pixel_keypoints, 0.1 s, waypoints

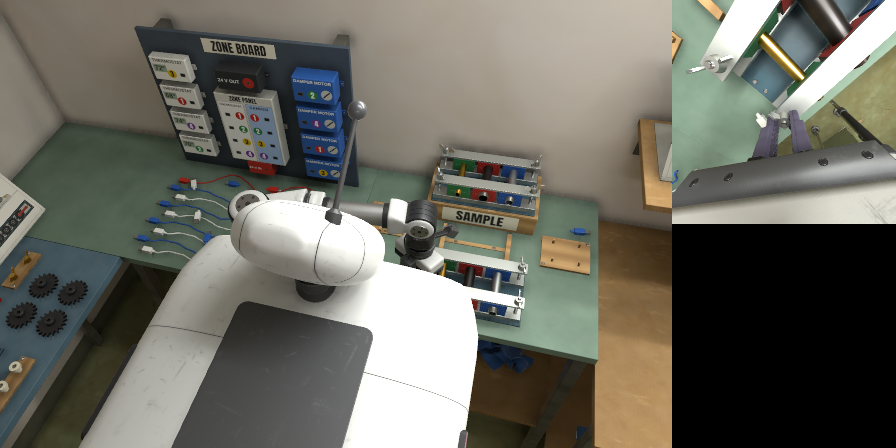R 196 132 1310, 8 64 76, 63 56 -53, 17. Base. Camera 2034, -8 -64 -76

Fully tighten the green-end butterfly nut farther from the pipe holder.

R582537499577577496582586502 B499500500
